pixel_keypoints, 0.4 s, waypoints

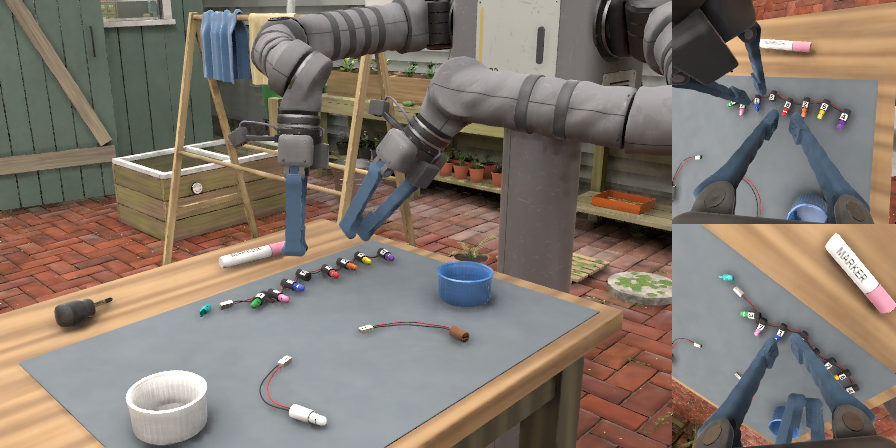R -61 31 1040, -4 99 12, 5 -12 99, 20. L 32 5 1050, -55 74 39, 68 13 72, 17. Camera 413, -2 -95 -31

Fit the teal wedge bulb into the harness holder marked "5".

R406429450404558436394554433 L540397554511506510497495508
